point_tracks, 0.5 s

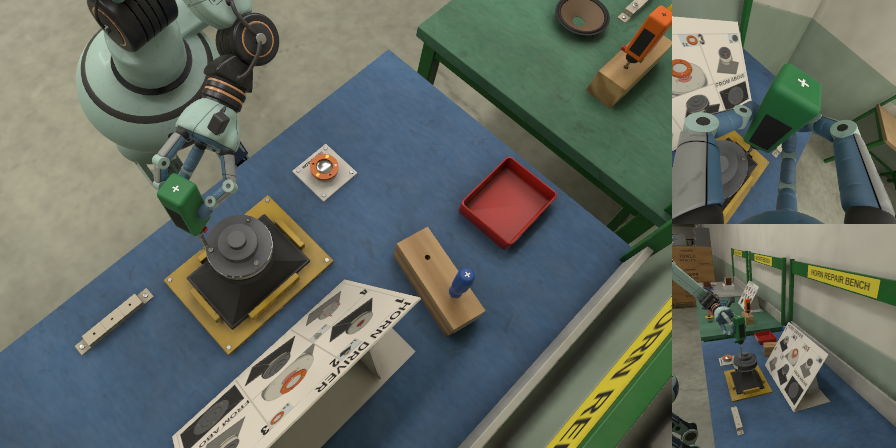R -225 -34 806, -38 92 -3, -91 -37 17, 33, tips 0 -39 146, 11 14 142, -10 13 142. Base. Camera 1909, 1 -39 -92
0: (211.2, 122.9, 0.810)
1: (194.7, 206.1, 0.801)
2: (163.2, 192.8, 0.810)
3: (0.000, -0.039, 0.146)
4: (0.011, 0.014, 0.142)
5: (-0.010, 0.013, 0.142)
base: (0.000, 0.000, 0.000)

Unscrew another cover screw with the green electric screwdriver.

0: (213.9, 125.4, 0.820)
1: (193.3, 205.7, 0.813)
2: (170.7, 196.2, 0.820)
3: (0.000, -0.013, 0.138)
4: (0.003, -0.002, 0.134)
5: (0.001, -0.001, 0.133)
